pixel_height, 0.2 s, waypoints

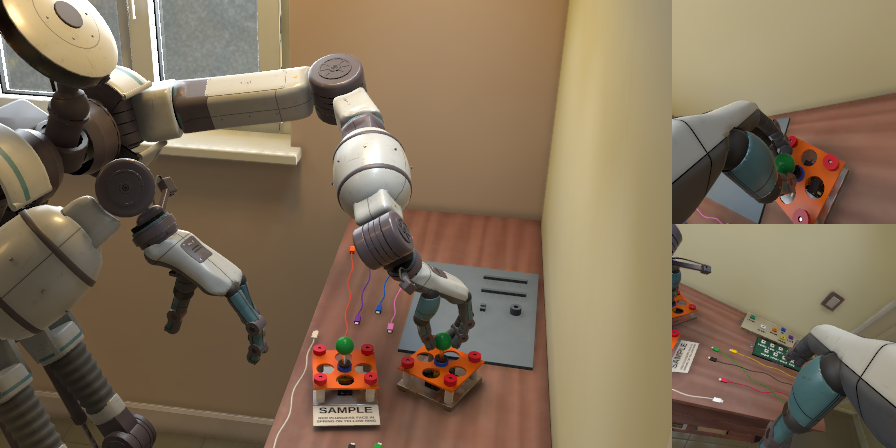R -170 741 1108, 0 100 0, 92 0 -40, 119, tips 21 -14 152, 30 130 154, 6 130 155. L 206 951 1415, 1 100 1, -93 1 -37, 25, tips 22 -36 152, 34 -82 154, 9 -82 154. Base. Camera 1059, 0 45 89, 100 -1 0

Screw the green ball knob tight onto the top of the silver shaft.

R214333319500500500500 L441337108499584500485t502477493i498513497m500511496 B500500500
